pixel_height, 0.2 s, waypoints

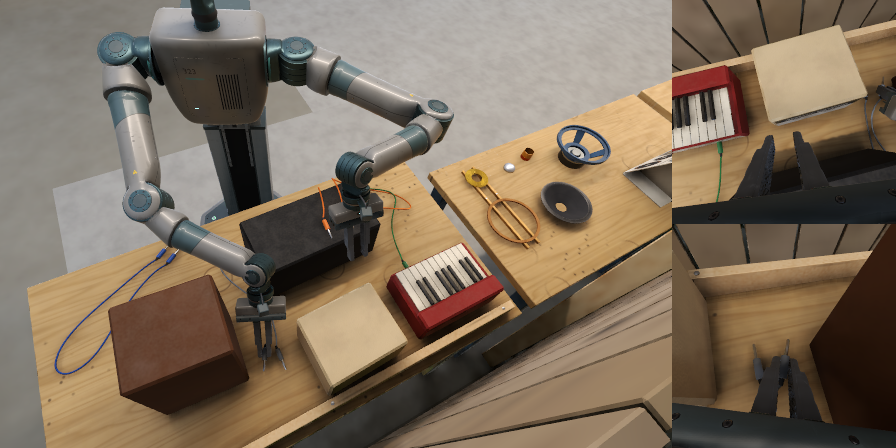R -116 1120 283, 5 82 -58, -100 0 -9, 13. L 128 916 496, 13 94 -32, -92 0 -38, 28. Base. Camera 1168, 6 84 54, 100 -8 0

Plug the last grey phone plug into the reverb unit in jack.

R261331095500498500487 L352256246500500500500 B500500500
